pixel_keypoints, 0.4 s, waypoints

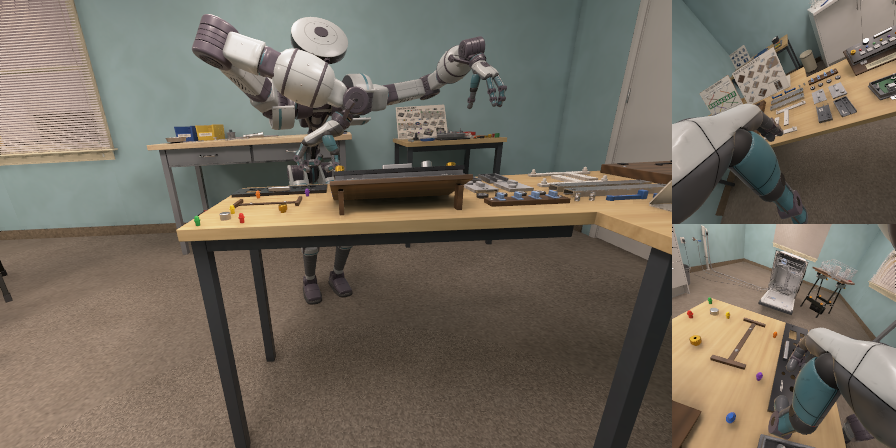R -59 -166 976, 1 100 8, -99 -1 16, 29, tips 24 24 134, 25 92 135, 9 54 93. L 595 -489 1229, 5 95 31, -30 -28 91, 119, tips 22 14 152, 30 -130 154, 6 -130 154. Base. Camera 969, -5 -95 -31

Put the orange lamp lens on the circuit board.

R428371454440431479424429486t500499500i500500500m500500500 L647270500632321500658317500 B500500500
